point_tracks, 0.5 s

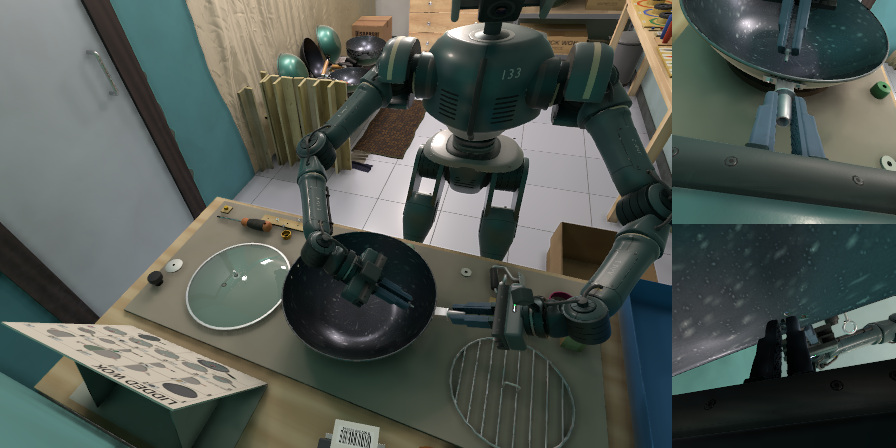R 141 160 752, 86 51 2, 44 -75 49, 7. L 242 178 711, -79 11 60, 39 -67 63, 14. Base. Camera 748, -10 -71 -69
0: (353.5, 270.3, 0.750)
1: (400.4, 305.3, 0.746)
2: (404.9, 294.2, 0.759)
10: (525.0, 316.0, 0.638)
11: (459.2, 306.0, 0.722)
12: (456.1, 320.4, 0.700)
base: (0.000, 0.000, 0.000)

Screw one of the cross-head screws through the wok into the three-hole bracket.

0: (355.9, 270.7, 0.746)
1: (405.1, 303.3, 0.740)
2: (404.8, 296.9, 0.763)
10: (525.0, 316.0, 0.638)
11: (458.6, 308.9, 0.717)
12: (456.8, 317.2, 0.704)
